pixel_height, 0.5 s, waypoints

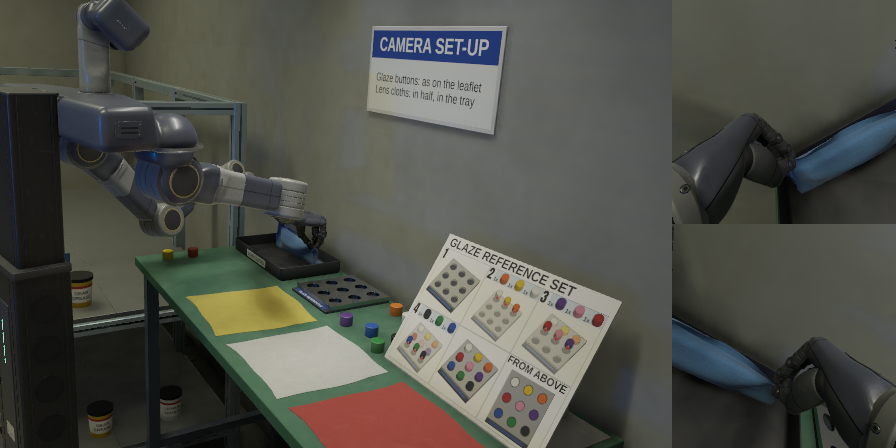R -27 549 1812, 25 94 24, 82 -34 47, 0, tips 16 30 123, 23 45 124, 6 45 124, -10 43 56, -22 42 51. L -134 528 1982, 32 94 11, -79 33 -51, 0, tips 17 -35 123, 24 -45 124, 5 -37 120, -10 -43 56, -22 -42 51. Base. Camera 627, 2 26 97, 100 -6 0

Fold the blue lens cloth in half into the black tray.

R304252052496499507500t505542479i493481489m497482487r500500500l501499501 L274230066495500508500t504460477i492519489m498510492r500500500l501501501 B500500500
